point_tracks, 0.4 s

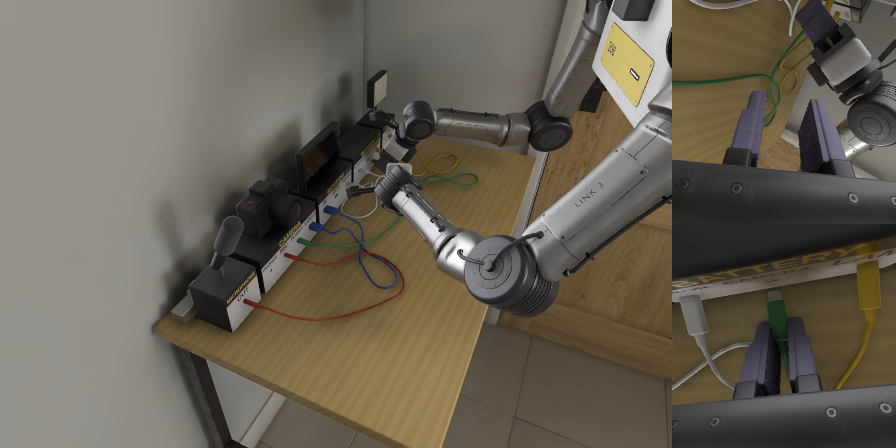R 132 -165 1281, -43 54 72, 45 -56 69, 11. L 146 -98 1095, 12 -17 98, 4 -98 -17, 30. Base. Camera 1493, -2 -78 -62
0: (406.3, 133.8, 1.195)
1: (380.6, 165.9, 1.271)
2: (384.9, 160.6, 1.292)
10: (397.2, 185.9, 0.978)
11: (397.4, 170.8, 1.091)
12: (396.1, 192.1, 1.100)
base: (0.000, 0.000, 0.000)

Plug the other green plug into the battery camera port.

0: (401.7, 132.3, 1.198)
1: (377.1, 163.4, 1.278)
2: (380.0, 160.0, 1.292)
10: (397.2, 185.7, 0.978)
11: (397.3, 170.7, 1.091)
12: (396.0, 192.1, 1.100)
